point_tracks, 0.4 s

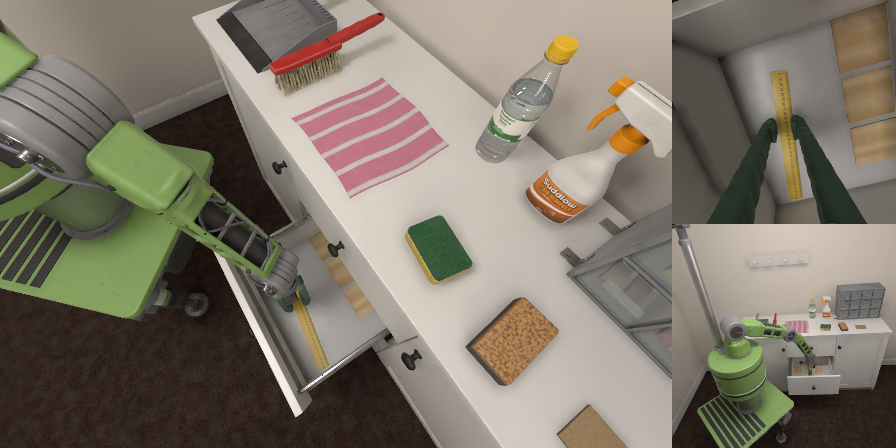R -119 230 897, 1 44 90, 91 -37 17, 28. Camera 1271, -1 -43 -90
0: (289.3, 290.8, 0.789)
1: (287.5, 303.5, 0.893)
2: (302.7, 296.8, 0.901)

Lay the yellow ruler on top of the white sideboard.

0: (290.2, 291.0, 0.793)
1: (288.3, 303.7, 0.897)
2: (303.4, 296.9, 0.906)
